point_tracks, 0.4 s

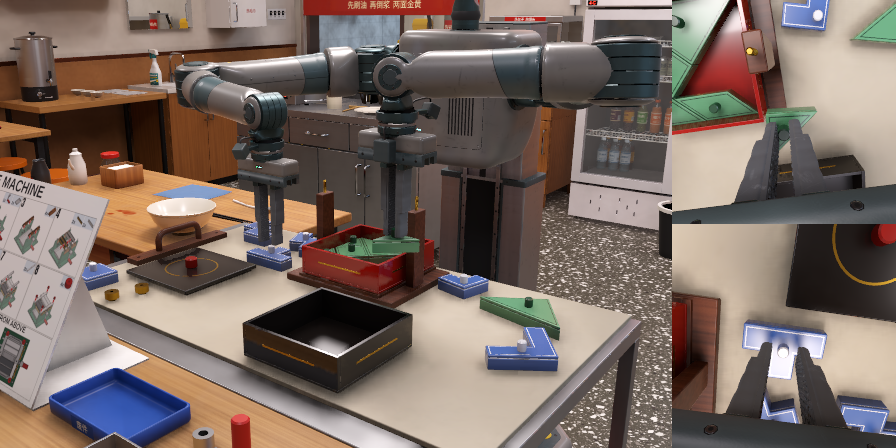R -135 27 1478, 1 96 29, -77 -18 61, 27. L 102 8 1229, 1 96 28, 77 17 -61, 13. Base. Camera 517, -1 -96 -29
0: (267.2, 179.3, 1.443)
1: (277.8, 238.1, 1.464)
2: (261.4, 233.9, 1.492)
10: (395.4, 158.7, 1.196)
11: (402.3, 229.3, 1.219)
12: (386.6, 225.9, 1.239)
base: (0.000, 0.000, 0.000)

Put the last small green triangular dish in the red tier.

0: (267.2, 179.3, 1.444)
1: (277.7, 238.2, 1.464)
2: (261.3, 233.9, 1.493)
10: (364.6, 142.0, 1.291)
11: (366.1, 207.6, 1.316)
12: (362.7, 205.0, 1.334)
